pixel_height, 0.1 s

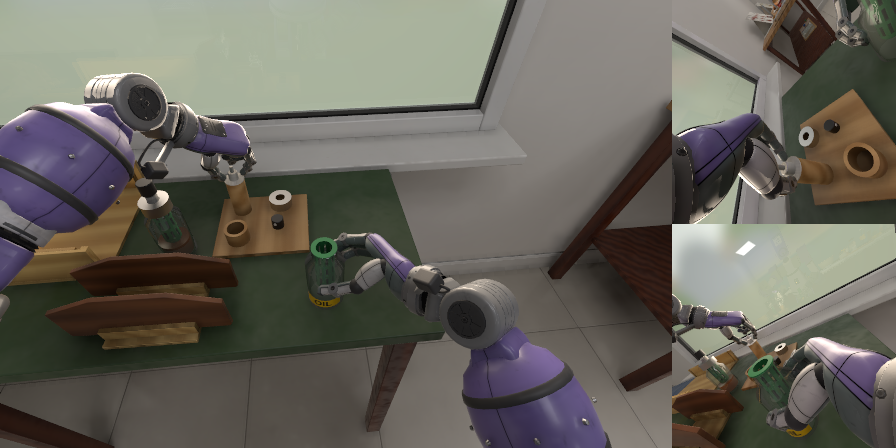R -13 411 293, -89 45 3, 4 0 100, 53, tips 15 12 124, 21 79 125, 4 81 125, -12 78 121. L -194 375 489, -17 92 35, -90 0 -44, 14, tips 15 -26 124, 16 -66 125, 6 -43 74, -10 -40 66. Base. Camera 484, 0 73 69, 100 0 0

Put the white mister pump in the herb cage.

R327270070500500500485t500541488i499478496m500488498r500495500 L232172109500500500498t499501501i500498501m500500500r500500500 B500500500
